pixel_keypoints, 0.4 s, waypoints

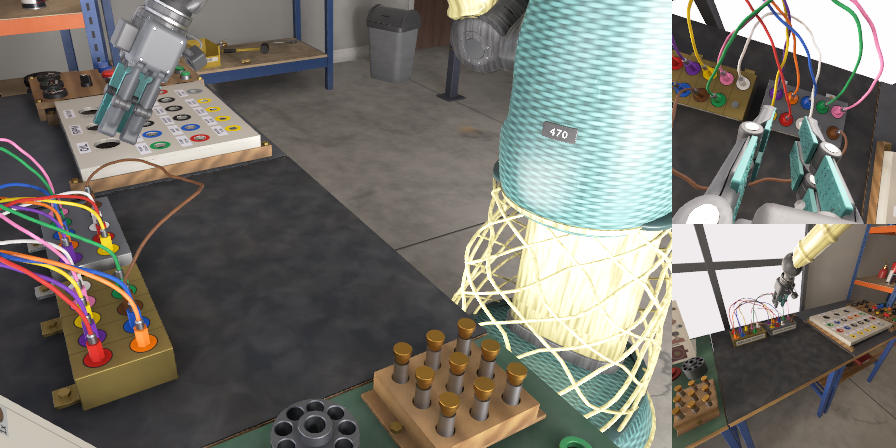R -301 -142 823, -48 86 19, -48 -44 76, 28. Base. Camera 531, 0 -86 -51

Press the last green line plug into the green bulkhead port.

R365231471323356461314339462 B500500500
